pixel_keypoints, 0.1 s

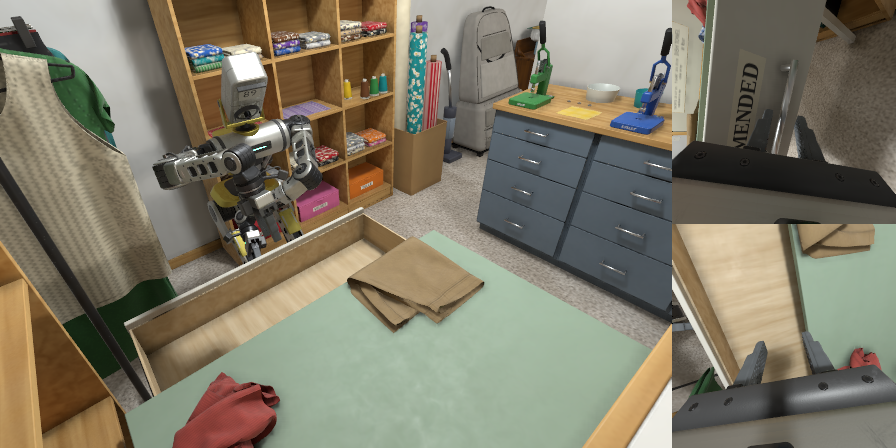R -167 26 967, 29 86 42, 57 19 -80, 50. L -266 152 1313, 36 83 -43, -23 52 82, 32. Base. Camera 1523, -7 -82 -57

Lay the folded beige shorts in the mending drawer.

R417452500 L414512502422561506423549500 B500500500
